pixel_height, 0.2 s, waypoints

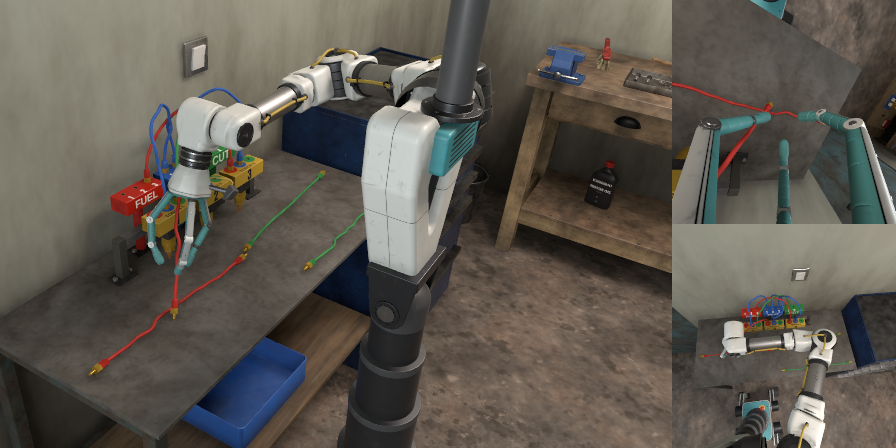R -257 787 1072, -16 95 -28, -61 -32 -73, 48, tips 0 -30 200, 26 16 199, -26 15 199. Base. Camera 929, 4 53 85, 100 -8 0

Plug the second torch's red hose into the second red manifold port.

R175278092499501500500t500500500i500500500m500500500 B500500500
